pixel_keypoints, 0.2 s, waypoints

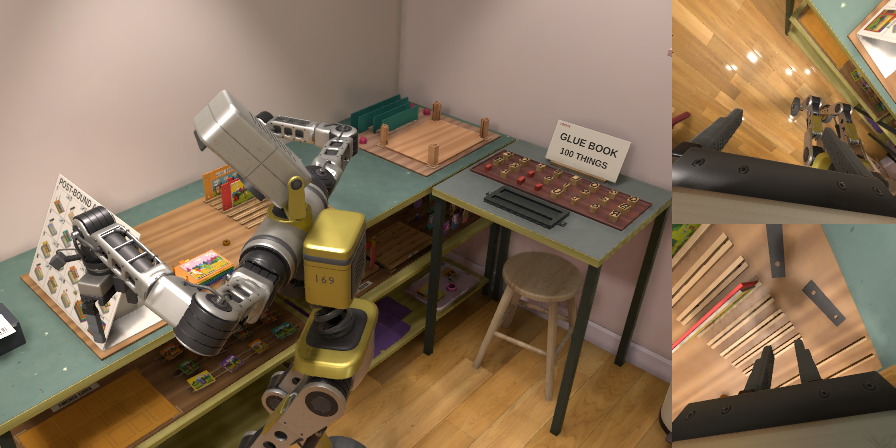R -215 -138 2232, 7 86 51, 93 -24 28, 29. L -429 180 1320, 1 84 54, 26 -52 81, 110. Base. Camera 1185, -1 -84 -54

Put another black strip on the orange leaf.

R434383519430432523444427522 L269562500 B500500500
